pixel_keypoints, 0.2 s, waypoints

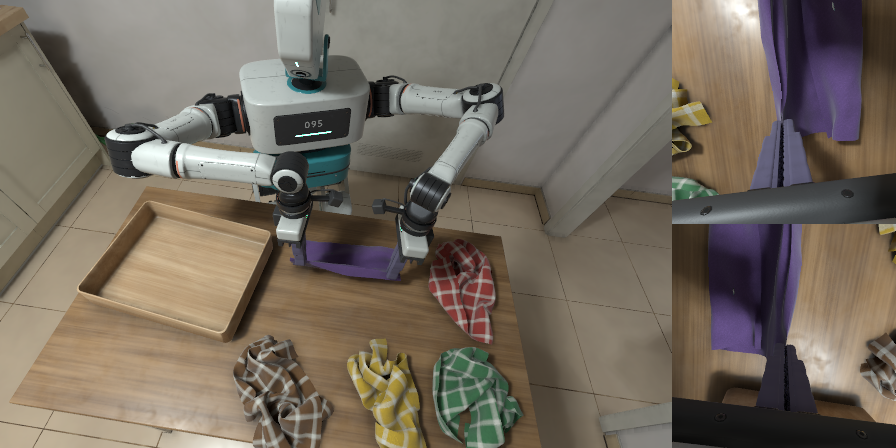R -84 83 817, 0 69 72, -15 72 -68, 2. L 137 118 829, -16 69 71, 4 -71 70, 2. Base. Camera 800, 6 -59 -80

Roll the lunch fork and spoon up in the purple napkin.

R461489502466535504464548498 L572514503556560497556567503 B500500500
